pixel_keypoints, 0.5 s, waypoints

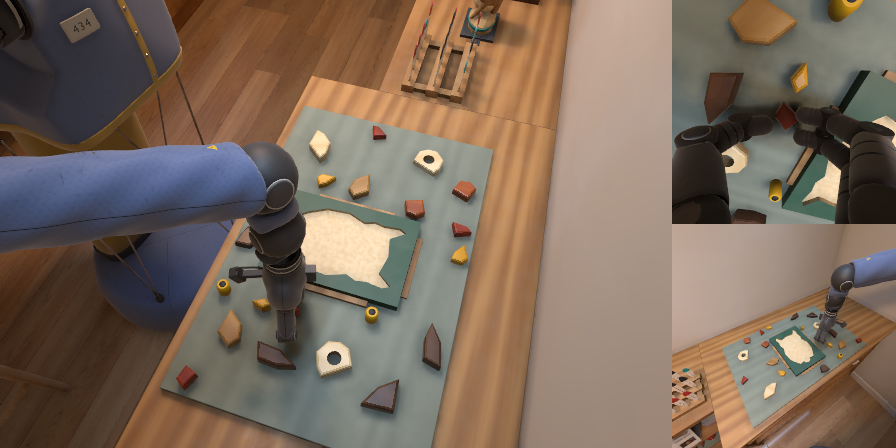R -82 154 926, -1 55 83, -1 -83 55, 25, tips 0 -25 159, 15 23 160, -15 23 160. Base. Camera 893, 0 -56 -83

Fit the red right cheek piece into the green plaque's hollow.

R449583510453648507454610510t500500500i500500500m500500500 B500500500
